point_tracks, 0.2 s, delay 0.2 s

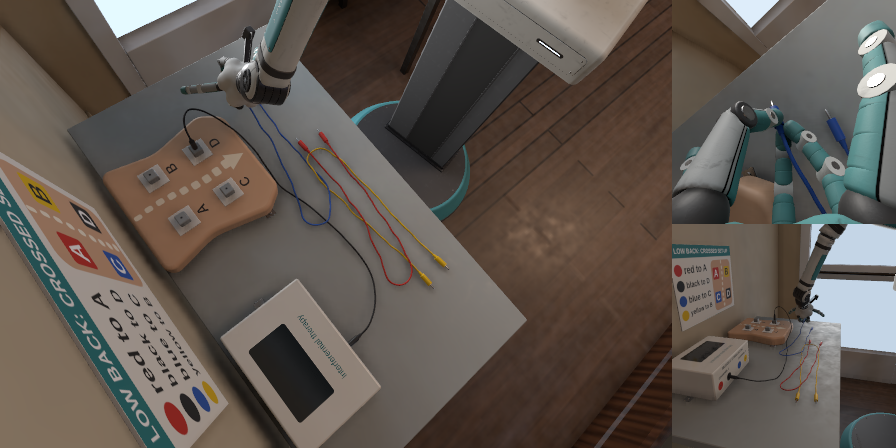R -255 -338 856, -51 -32 80, 38 75 54, 5, tips 0 -15 146, 99 -32 139, 5 5 146, -6 8 147, -101 -33 139. Base. Camera 804, 11 -28 -95
0: (244.2, 82.6, 0.760)
1: (226.2, 77.3, 0.849)
2: (231.8, 87.5, 0.863)
3: (0.000, -0.015, 0.146)
4: (0.099, -0.032, 0.139)
5: (0.005, 0.005, 0.146)
6: (-0.006, 0.008, 0.147)
7: (-0.101, -0.033, 0.139)
base: (0.000, 0.000, 0.000)

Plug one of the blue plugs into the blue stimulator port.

0: (275.8, 95.0, 0.744)
1: (254.7, 89.4, 0.835)
2: (258.9, 97.4, 0.845)
3: (0.000, -0.012, 0.145)
5: (0.004, 0.003, 0.145)
6: (-0.005, 0.003, 0.144)
7: (-0.100, -0.032, 0.139)
